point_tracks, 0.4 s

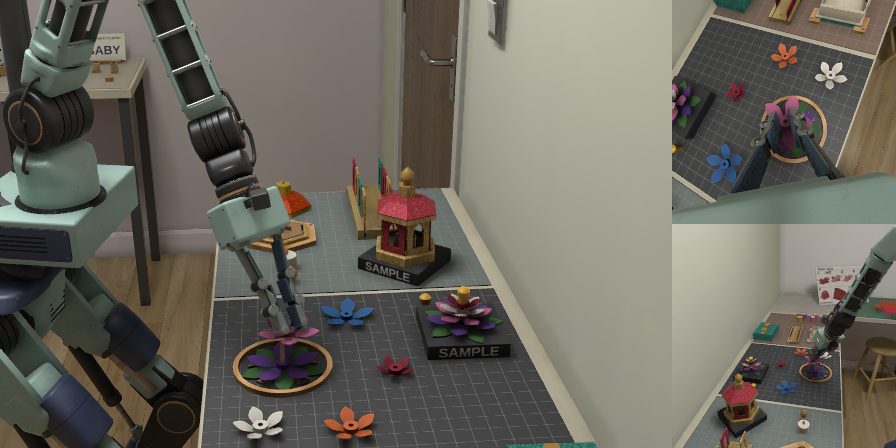R -70 133 1243, 36 93 -2, -75 28 -60, 19. Camera 716, -1 -91 -41
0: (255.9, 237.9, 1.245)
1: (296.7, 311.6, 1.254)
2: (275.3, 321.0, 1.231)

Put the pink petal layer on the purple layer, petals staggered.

0: (250.3, 238.3, 1.248)
1: (289.4, 312.5, 1.257)
2: (270.1, 320.8, 1.236)
